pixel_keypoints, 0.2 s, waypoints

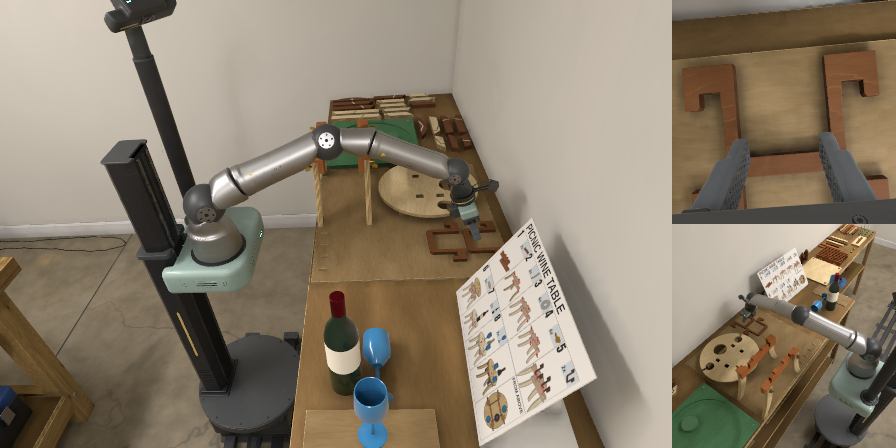R 420 18 1333, 41 72 55, -4 62 -78, 52. Base. Camera 929, -8 -78 -62

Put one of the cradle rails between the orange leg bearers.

R629471510636504509641527510 B500500500
